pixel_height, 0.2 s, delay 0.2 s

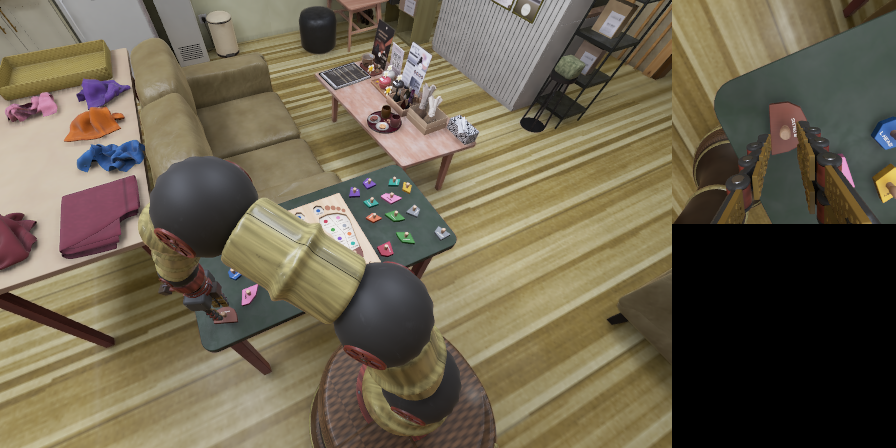R -341 891 300, 1 100 0, -9 0 100, 28. Base. Camera 966, 0 83 56, 100 -1 0

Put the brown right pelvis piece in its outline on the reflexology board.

R218309072500500501500 B500500500
